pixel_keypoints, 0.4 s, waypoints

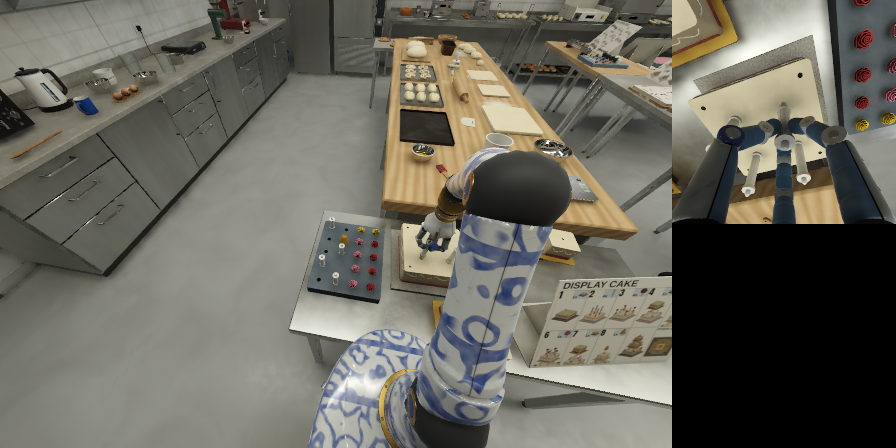R 304 70 761, -1 63 77, -54 -65 53, 10, tips 0 -12 146, 11 7 146, -12 7 146. Base. Camera 800, 0 -65 -76

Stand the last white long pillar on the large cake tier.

R602502522591538524586532516t500517490i477486484m523487484 B500500500
